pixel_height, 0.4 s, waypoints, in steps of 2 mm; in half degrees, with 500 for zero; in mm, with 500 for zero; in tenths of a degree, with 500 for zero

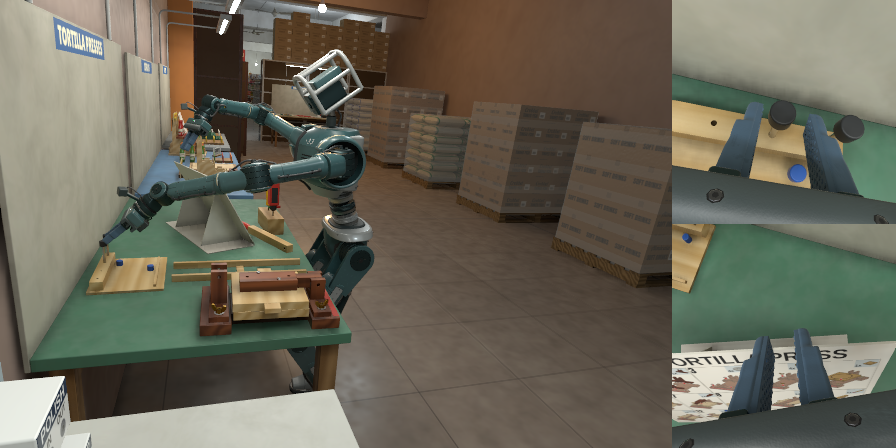R -577 250 1724, -38 82 -42, -75 0 66, 18. L -652 471 1243, -72 65 -22, -31 -1 95, 34. Base. Camera 1387, 2 29 96, 100 -8 0

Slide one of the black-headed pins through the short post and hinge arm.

R184146569500501500500 L103240452500500500500 B500500500
